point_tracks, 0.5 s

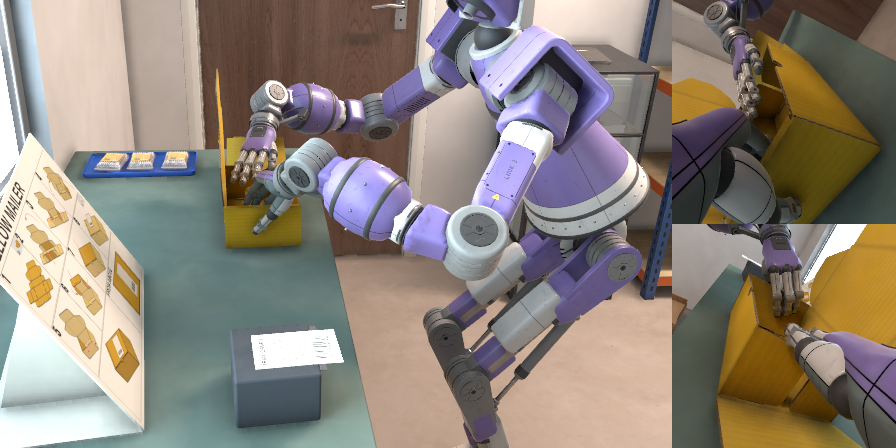R -156 -78 1631, 1 99 11, -21 11 -97, 28, tips 51 105 74, 26 143 97, 4 153 102, -18 144 98. L -145 0 1398, -53 75 39, 16 54 -83, 13, tips 16 -35 124, 21 -64 124, 4 -63 123, -12 -63 120. Base. Camera 1480, 2 -90 -44
0: (261.5, 131.1, 1.618)
1: (266.1, 186.3, 1.655)
2: (259.4, 187.6, 1.608)
3: (0.051, 0.105, 0.074)
4: (0.026, 0.143, 0.097)
5: (0.004, 0.153, 0.102)
6: (-0.018, 0.144, 0.098)
10: (289.0, 172.4, 1.351)
11: (257.2, 227.9, 1.385)
12: (256.0, 218.3, 1.412)
13: (0.016, -0.035, 0.124)
14: (0.021, -0.064, 0.124)
15: (0.004, -0.063, 0.123)
16: (-0.012, -0.063, 0.120)
base: (0.000, 0.000, 0.000)

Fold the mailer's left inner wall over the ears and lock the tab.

0: (261.0, 134.1, 1.621)
1: (266.4, 188.9, 1.659)
2: (259.6, 190.7, 1.612)
3: (0.052, 0.104, 0.075)
4: (0.027, 0.143, 0.097)
6: (-0.018, 0.143, 0.099)
10: (285.6, 167.1, 1.368)
11: (257.5, 225.1, 1.393)
12: (256.5, 219.9, 1.414)
13: (0.016, -0.035, 0.123)
15: (0.004, -0.064, 0.123)
16: (-0.012, -0.064, 0.120)
